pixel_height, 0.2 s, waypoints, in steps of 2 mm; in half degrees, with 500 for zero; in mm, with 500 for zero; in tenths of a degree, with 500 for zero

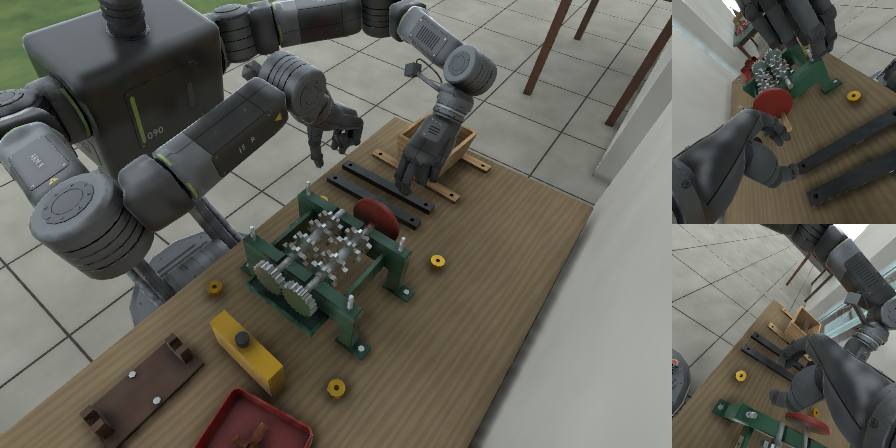R 2 494 603, 0 100 1, 61 -1 79, 41, tips 15 19 125, 24 75 125, 6 75 126, -10 41 65, -21 40 58. L 168 557 600, -1 100 0, 61 1 79, 37, tips 15 -21 124, 24 -73 125, 6 -72 125, -10 -40 66, -21 -39 59. Base. Camera 1455, 2 76 65, 100 -3 0

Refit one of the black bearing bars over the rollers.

R338133479500500500499t500500500i500500500m500500500r500499501l500499501 L410188437500500500500t500500500i500500500m500500500r500500500l500500500
